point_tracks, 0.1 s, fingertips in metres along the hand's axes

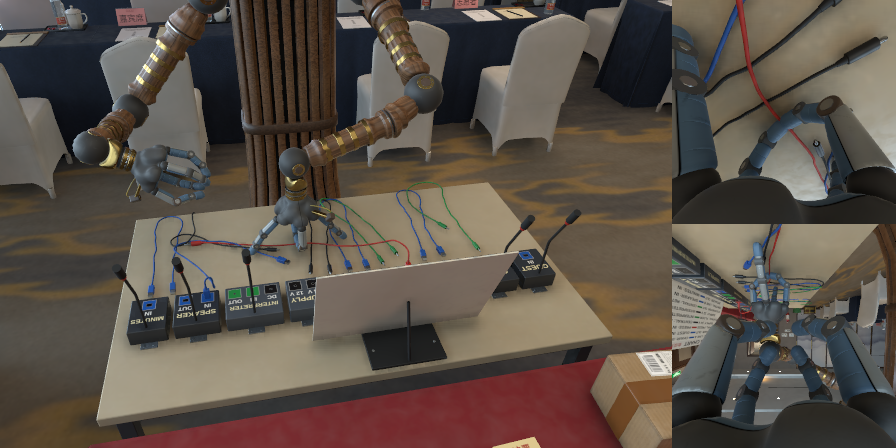R -367 -110 1395, 86 28 43, 20 -95 24, 38, tips 0 -29 179, 29 0 179, 0 29 179, -29 0 178. L -110 65 1525, 0 80 60, 27 58 -77, 0, tips 0 7 161, 137 0 165, 0 -7 161, -138 0 163. Base. Camera 965, 0 -80 -60
0: (155.7, 168.2, 1.344)
1: (197.3, 192.8, 1.388)
2: (202.9, 172.8, 1.402)
3 thumb: (0.000, -0.029, 0.179)
4 index: (0.029, 0.000, 0.179)
5 middle: (0.000, 0.029, 0.179)
6 ring: (-0.029, 0.000, 0.178)
10: (296.2, 212.0, 1.454)
11: (298.9, 246.8, 1.518)
12: (297.4, 242.7, 1.533)
13 thumb: (0.000, 0.007, 0.161)
14 index: (0.137, 0.000, 0.165)
15 middle: (0.000, -0.007, 0.161)
16 ring: (-0.138, 0.000, 0.163)
base: (0.000, 0.000, 0.000)

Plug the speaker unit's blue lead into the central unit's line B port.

0: (155.8, 168.2, 1.344)
1: (197.4, 192.7, 1.388)
2: (203.0, 172.8, 1.402)
10: (301.4, 205.7, 1.452)
11: (303.6, 240.9, 1.516)
12: (302.1, 236.9, 1.531)
13 thumb: (0.000, -0.003, 0.152)
14 index: (0.130, 0.000, 0.170)
15 middle: (0.000, 0.010, 0.148)
16 ring: (-0.130, 0.000, 0.168)
